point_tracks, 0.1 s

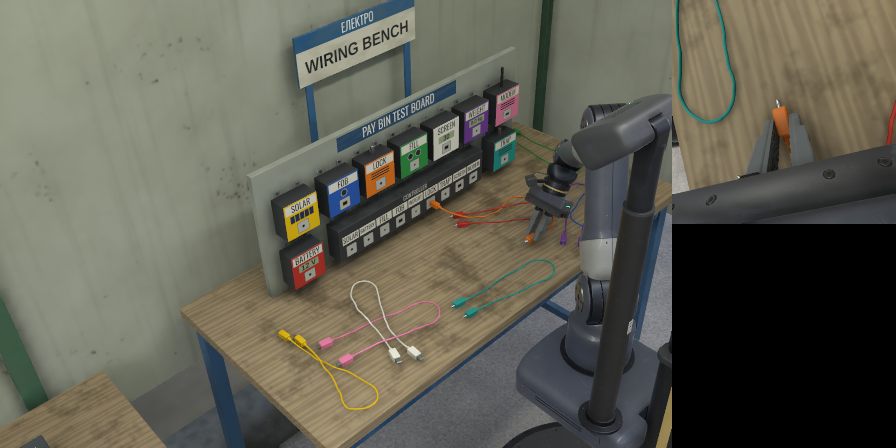R 517 27 1964, -33 89 30, -59 -44 67, 14. Base. Camera 1242, -8 -81 -58
0: (551.9, 191.6, 1.929)
1: (537.7, 236.1, 1.953)
2: (527.8, 230.3, 1.976)
base: (0.000, 0.000, 0.000)

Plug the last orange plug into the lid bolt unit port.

0: (545.6, 181.9, 1.904)
1: (528.0, 225.4, 1.935)
2: (522.4, 221.8, 1.949)
